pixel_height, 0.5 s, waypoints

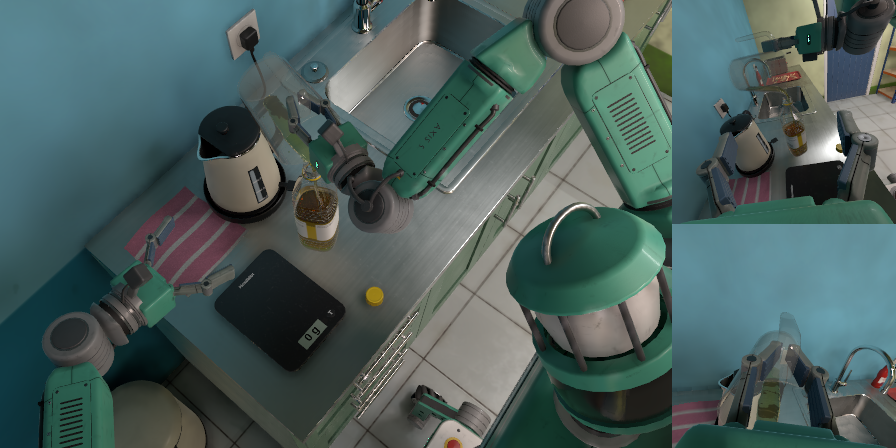R -76 754 596, -56 -4 83, 83 0 56, 8. L -220 827 391, 63 17 76, 77 0 -64, 108. Base. Camera 1182, -2 89 46, 100 2 0

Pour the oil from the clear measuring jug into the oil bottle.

R303108429511500508492 L200244354501500501500 B500500500
